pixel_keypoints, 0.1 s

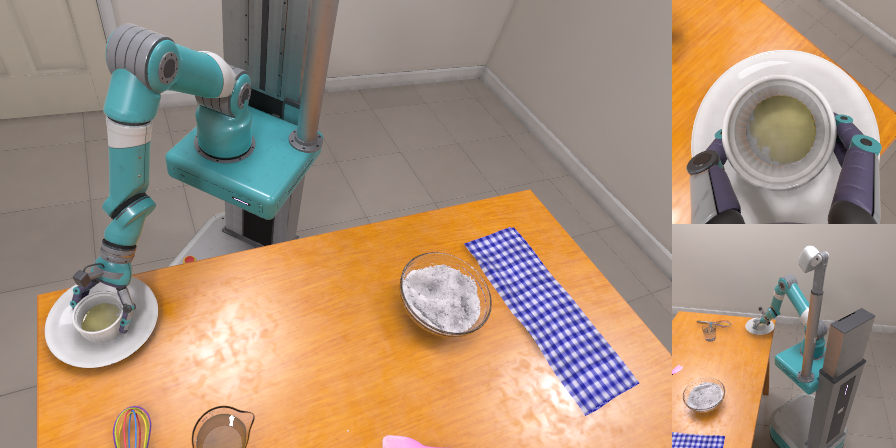R -452 177 849, -34 92 20, -93 -36 10, 80, tips 0 -52 123, 10 42 123, -10 43 123. Camera 1620, 16 -63 -76

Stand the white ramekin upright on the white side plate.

R280552501290652500242620501t500498500i500502500m500502500
